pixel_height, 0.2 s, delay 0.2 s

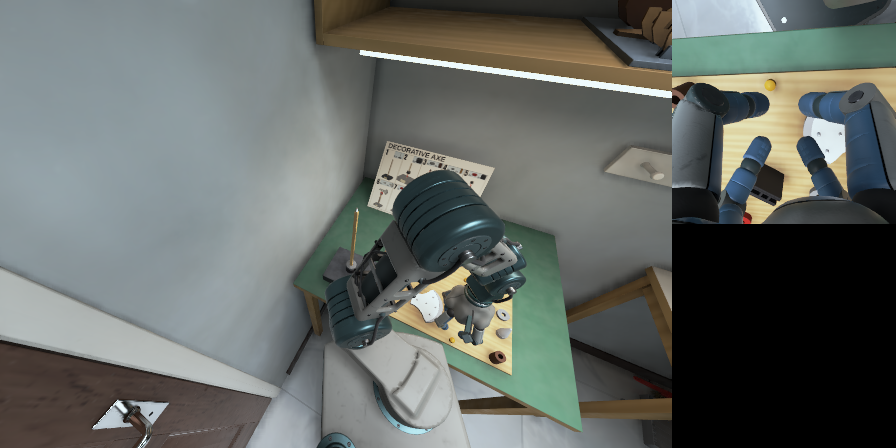R 344 673 197, 6 100 -8, -24 9 97, 45, tips 0 -32 158, 32 0 157, 0 32 157, -32 0 157. Base. Camera 771, 0 77 64, 100 0 0

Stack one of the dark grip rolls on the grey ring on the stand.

R494343087507537504501t500500500m500500500r500500500 B500500500
